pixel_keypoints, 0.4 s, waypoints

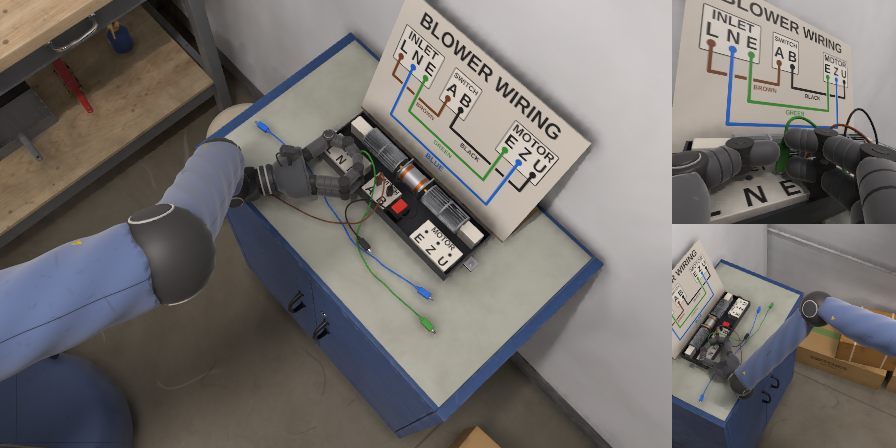R 50 -132 1252, 97 -23 6, 23 85 -47, 4, tips 0 -15 159, 15 10 159, -15 12 160. Base. Camera 1184, 0 -36 -93

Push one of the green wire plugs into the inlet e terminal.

R466426509522401508524411511t500515491i500489494m500487494 B500500500
